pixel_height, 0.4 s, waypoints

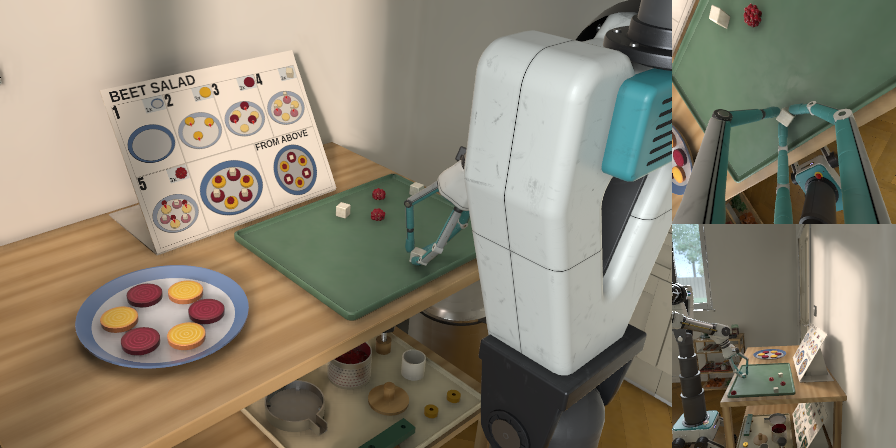R 157 659 1073, -37 90 22, 77 43 -48, 17, tips 0 -13 198, 15 7 198, -14 6 199. Base. Camera 686, 1 49 87, 100 -2 0

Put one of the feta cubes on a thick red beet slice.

R418236059500500500485t500505498i488495496m513495496 B500500500
